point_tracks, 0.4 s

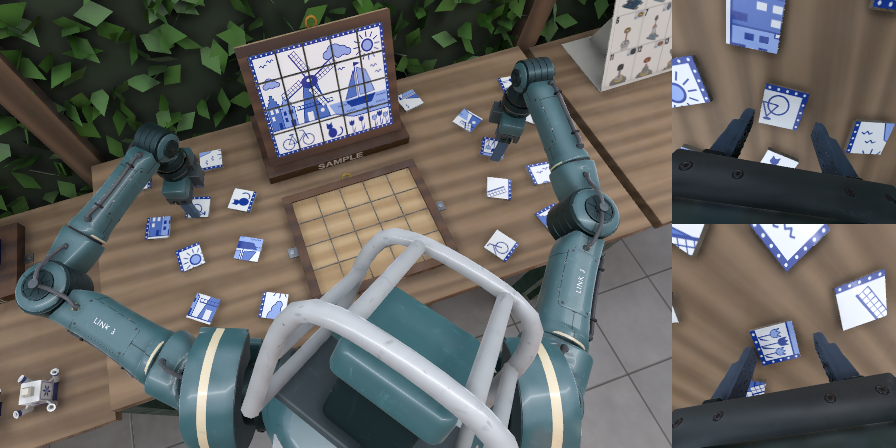R 386 -191 994, 3 46 89, -29 85 -44, 69. L -320 -59 957, 5 44 90, -4 -90 44, 69. Base. Camera 864, -4 -44 -90
0: (515.3, 106.7, 0.888)
1: (499.7, 128.4, 1.013)
2: (495.0, 157.1, 0.974)
10: (174.9, 168.3, 0.849)
11: (197.5, 180.7, 0.977)
12: (193.2, 214.5, 0.938)
base: (0.000, 0.000, 0.000)

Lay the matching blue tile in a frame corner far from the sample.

0: (514.9, 105.9, 0.891)
1: (499.5, 127.2, 1.017)
2: (494.7, 156.0, 0.979)
10: (172.8, 168.6, 0.853)
11: (196.2, 180.9, 0.980)
12: (190.7, 214.7, 0.941)
